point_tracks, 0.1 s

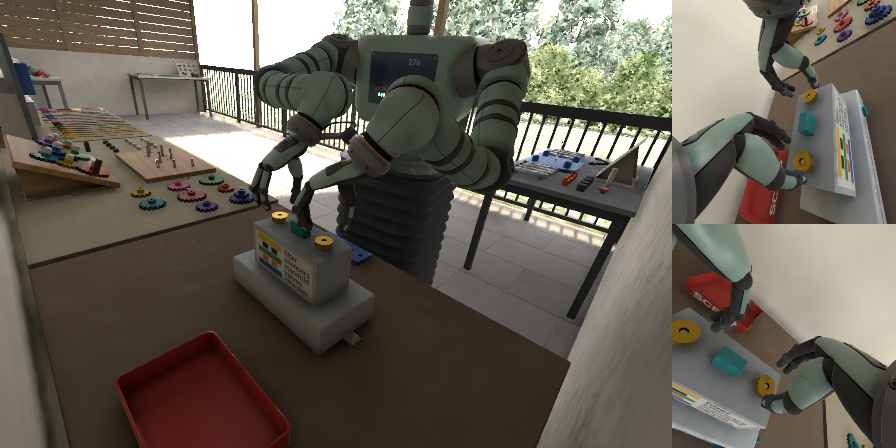R -101 -42 572, -7 89 45, -82 20 -53, 40, tips 13 13 104, 20 65 106, 5 65 105. L -16 1 498, -8 89 44, 100 10 -1, 40, tips 13 -13 104, 20 -65 106, 5 -65 105. Base. Camera 1185, 7 -89 -44
0: (278.5, 131.7, 0.519)
1: (293.7, 197.2, 0.588)
2: (263.3, 202.5, 0.557)
3: (0.013, 0.013, 0.104)
4: (0.020, 0.065, 0.106)
5: (0.005, 0.065, 0.105)
10: (330.0, 147.1, 0.445)
11: (343.5, 225.5, 0.498)
12: (305.6, 221.9, 0.499)
13: (0.013, -0.013, 0.104)
14: (0.020, -0.065, 0.106)
15: (0.005, -0.065, 0.105)
base: (0.000, 0.000, 0.000)

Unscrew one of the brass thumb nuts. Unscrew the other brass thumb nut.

0: (278.3, 138.6, 0.524)
1: (293.5, 202.6, 0.594)
2: (263.1, 208.3, 0.562)
4: (0.020, 0.066, 0.106)
10: (329.2, 155.3, 0.451)
11: (342.6, 232.0, 0.504)
12: (305.0, 228.3, 0.505)
15: (0.005, -0.066, 0.106)
